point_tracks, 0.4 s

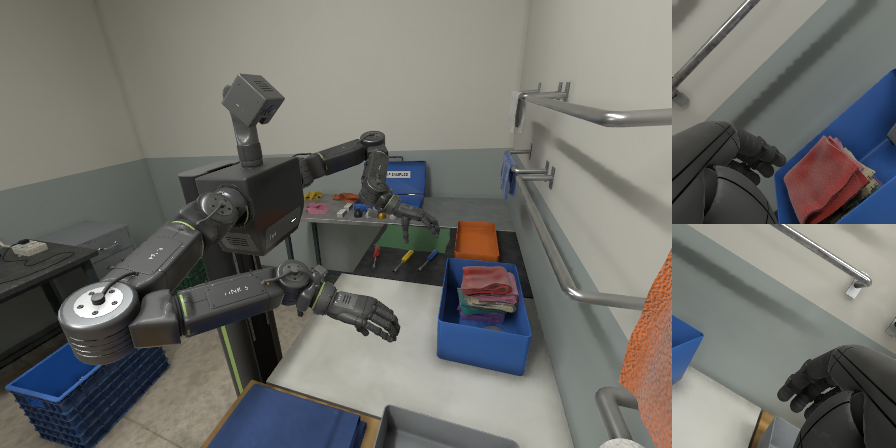R 87 210 619, 54 76 35, 78 -31 -54, 57, tips 12 4 105, 17 74 106, 3 74 105, -11 74 102, -23 75 91. L 255 40 929, 38 89 23, -84 24 48, 80, tips 13 7 104, 18 -85 105, 3 -86 105, -11 -86 102, -23 -85 87. Base. Camera 1447, -9 -92 -38
0: (346.6, 286.8, 0.577)
1: (362.6, 330.4, 0.640)
2: (395.4, 325.7, 0.598)
3: (0.012, 0.004, 0.105)
4: (0.017, 0.074, 0.106)
5: (0.003, 0.074, 0.105)
6: (-0.011, 0.074, 0.102)
7: (-0.023, 0.075, 0.091)
10: (406.7, 199.8, 0.901)
11: (404.2, 239.7, 0.953)
12: (436.6, 232.5, 0.905)
13: (0.013, 0.007, 0.104)
14: (0.018, -0.085, 0.105)
15: (0.003, -0.086, 0.105)
16: (-0.011, -0.086, 0.102)
17: (-0.023, -0.085, 0.087)
base: (0.000, 0.000, 0.000)

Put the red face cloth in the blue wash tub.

0: (346.7, 287.0, 0.577)
1: (362.6, 330.6, 0.639)
2: (395.6, 325.9, 0.598)
3: (0.013, 0.004, 0.105)
5: (0.003, 0.074, 0.106)
7: (-0.023, 0.075, 0.092)
10: (405.2, 199.7, 0.903)
11: (402.2, 239.5, 0.955)
12: (434.6, 232.6, 0.907)
17: (-0.023, -0.085, 0.088)
